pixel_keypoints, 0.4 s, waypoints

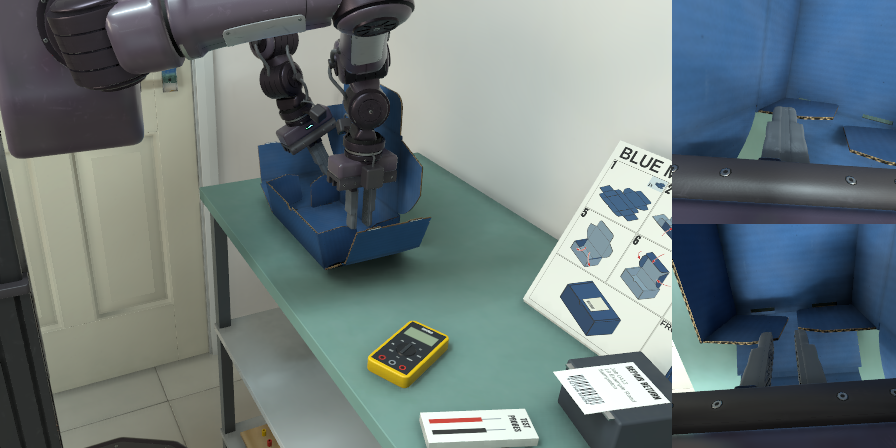R 41 -8 1163, -4 89 46, 89 -18 42, 20. L -20 -116 1372, 40 77 49, -79 57 -23, 0. Base. Camera 1470, 4 -89 -46

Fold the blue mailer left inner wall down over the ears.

R531408513515504512537497514 L465344502483422501493412502 B500500500
